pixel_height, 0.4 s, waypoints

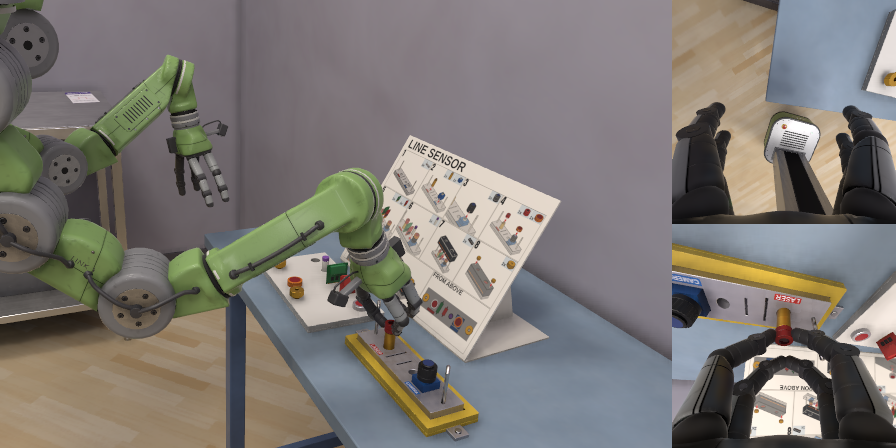R 129 521 905, 37 88 30, -64 1 77, 13, tips 18 -14 146, 18 15 146, -18 6 146, -18 -3 146. L -263 491 1345, 21 98 -3, 57 -15 -81, 126, tips 18 74 147, 18 -74 147, -18 -74 147, -18 74 147. Base. Camera 598, 2 38 93, 100 -6 0

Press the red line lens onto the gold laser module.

R396319071500500501487t500524488i500466481m500468479r500532478 L203192106 B500500500
